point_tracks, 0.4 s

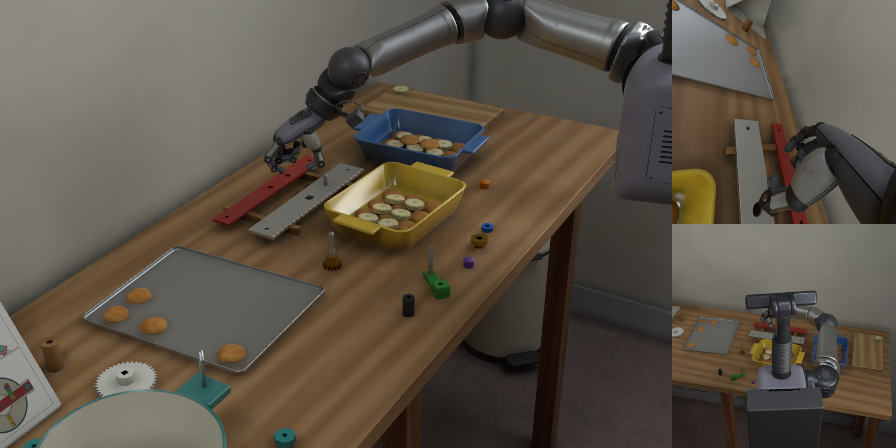R -69 -87 1636, 3 87 49, -99 8 -9, 22, tips 13 15 90, 14 63 92, 6 36 62, -8 34 55. Base. Camera 822, -3 -87 -49
0: (291.3, 106.5, 1.578)
1: (307.1, 171.1, 1.638)
2: (282.3, 173.1, 1.634)
3: (0.013, 0.015, 0.090)
4: (0.014, 0.063, 0.092)
5: (0.006, 0.036, 0.062)
6: (-0.008, 0.034, 0.055)
base: (0.000, 0.000, 0.000)

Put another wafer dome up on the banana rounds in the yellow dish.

0: (290.5, 107.5, 1.576)
1: (306.5, 172.1, 1.637)
2: (281.6, 174.1, 1.633)
3: (0.013, 0.015, 0.091)
base: (0.023, 0.086, -0.003)
